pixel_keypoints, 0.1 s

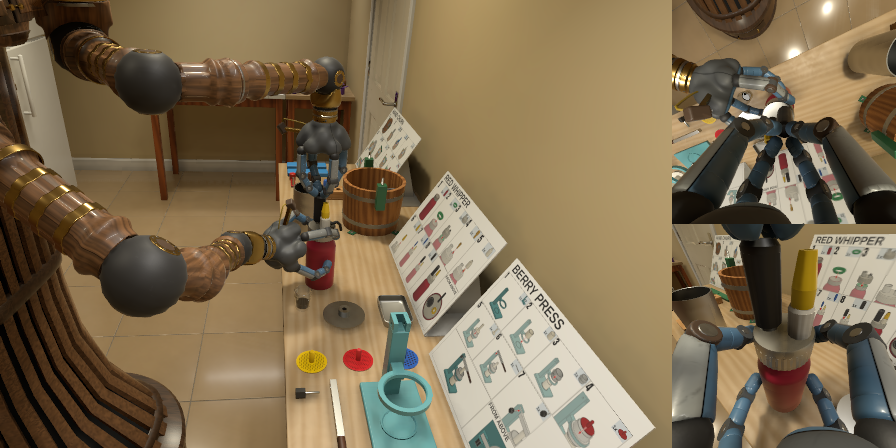R -47 53 1277, 63 -1 77, 31 92 -25, 96, tips 0 -58 178, 58 1 178, 5 57 178, -56 -6 178. L -38 -89 1226, -6 88 47, -47 -44 76, 14, tips 0 17 179, 18 0 179, 0 -17 179, -17 0 179. Base. Camera 783, 6 -88 -47

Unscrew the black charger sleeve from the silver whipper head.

R450532501476503499487556502t502520494i472481490m478473491r525523491 L487379500483443499484449501t500501500i500500500m500500500r500501500 B500500500
